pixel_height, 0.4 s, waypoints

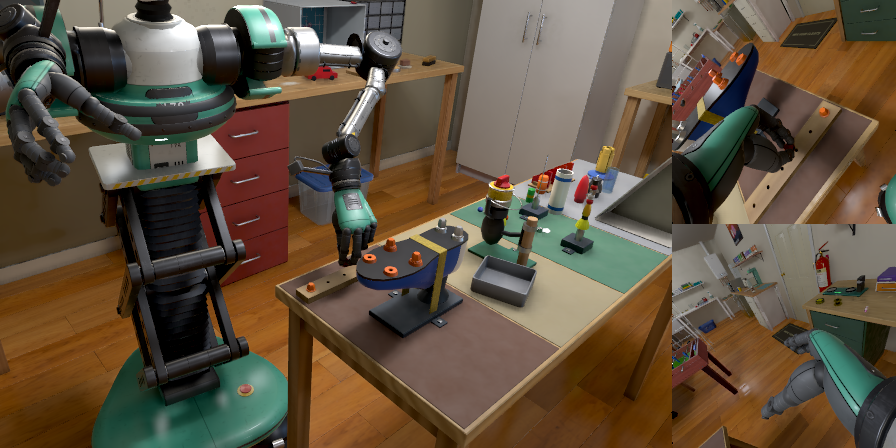R -254 205 557, 81 54 -25, -26 -6 -96, 96, tips 15 -12 123, 21 106 124, 4 106 125, -13 107 122, -28 104 102. L 46 558 918, -1 100 0, -32 -1 95, 5, tips 15 -36 124, 24 -54 125, 6 -57 126, -10 -40 61, -21 -40 55. Base. Camera 614, 2 46 89, 100 -5 0

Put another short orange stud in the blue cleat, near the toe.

R099143409500500500500 L344251068500494500495t501490497i498504498m500505497r500499496l500499497 B500500500
